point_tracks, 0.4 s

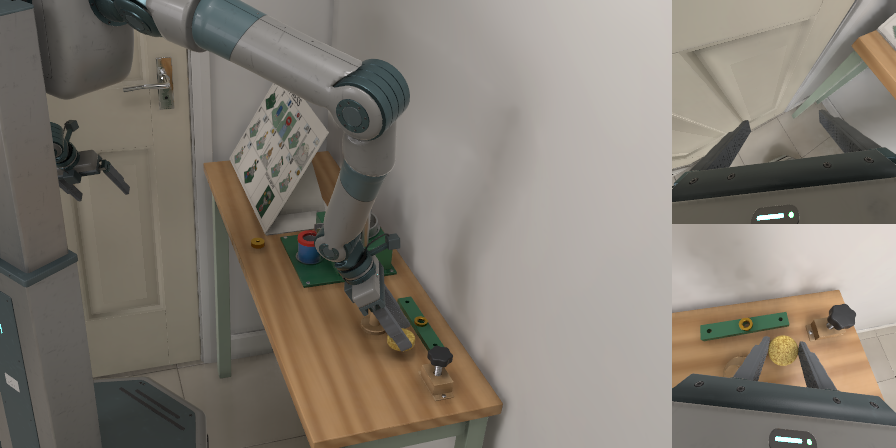R 134 218 1605, 51 74 44, -2 52 -85, 54. L -624 -85 2143, 25 45 86, 97 -12 -22, 128. Base. Camera 1059, 5 -85 -52
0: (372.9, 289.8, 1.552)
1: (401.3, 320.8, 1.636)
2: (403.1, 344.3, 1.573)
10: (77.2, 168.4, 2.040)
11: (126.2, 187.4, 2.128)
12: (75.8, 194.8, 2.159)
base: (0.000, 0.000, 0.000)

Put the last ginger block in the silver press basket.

0: (365.7, 238.7, 1.555)
1: (392.2, 271.5, 1.641)
2: (396.8, 290.4, 1.587)
10: (77.0, 168.4, 2.040)
11: (126.0, 187.4, 2.127)
12: (75.6, 194.8, 2.159)
